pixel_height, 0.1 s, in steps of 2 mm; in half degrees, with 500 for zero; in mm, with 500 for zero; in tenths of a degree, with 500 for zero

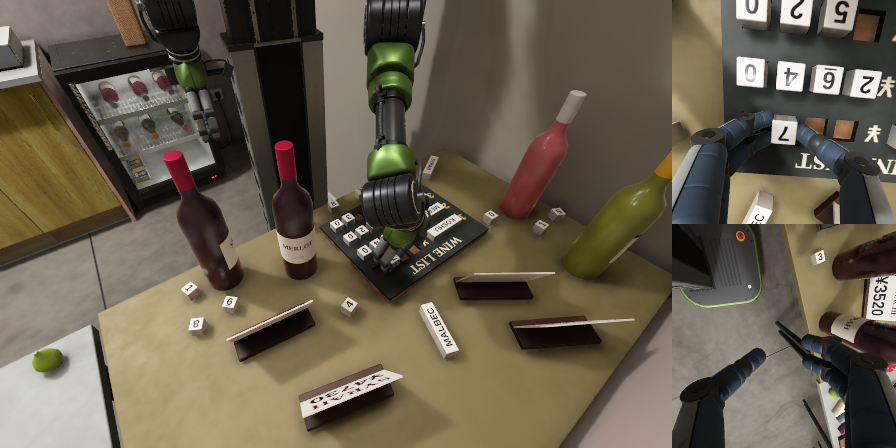R -281 344 623, 12 95 -30, 38 -32 -87, 37, tips 0 -28 146, 12 26 146, -12 26 146. L 121 529 414, -8 99 11, 81 0 59, 20, tips 0 19 145, 12 -18 146, -12 -18 146. Base. Camera 1389, 0 72 70, 100 1 0

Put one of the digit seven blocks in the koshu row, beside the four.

R209131523500500500501t500500500i500501501m500501501 L392257429500500500499t500501500i500499500m500499500 B500500500
